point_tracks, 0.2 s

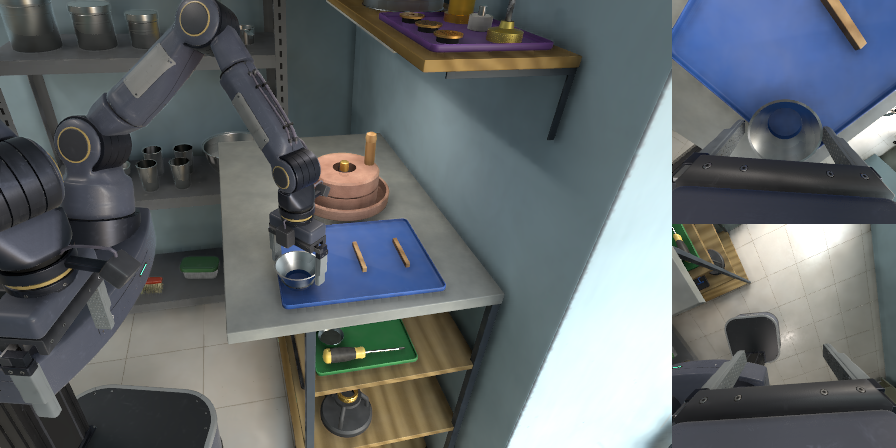R -291 152 513, -4 83 56, -5 56 -83, 110. L -80 88 952, -4 83 56, 79 37 -50, 110. Camera 653, 3 -83 -56
0: (42.4, 276.4, 0.446)
1: (104.0, 315.8, 0.567)
2: (43.0, 409.4, 0.459)
10: (296.0, 217.2, 0.885)
11: (320.7, 278.5, 0.920)
12: (274.4, 252.5, 0.984)

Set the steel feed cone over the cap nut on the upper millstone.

0: (42.3, 276.4, 0.446)
1: (104.0, 315.9, 0.567)
2: (43.0, 409.5, 0.459)
10: (295.9, 217.1, 0.885)
11: (317.0, 276.4, 0.924)
12: (277.5, 254.3, 0.980)
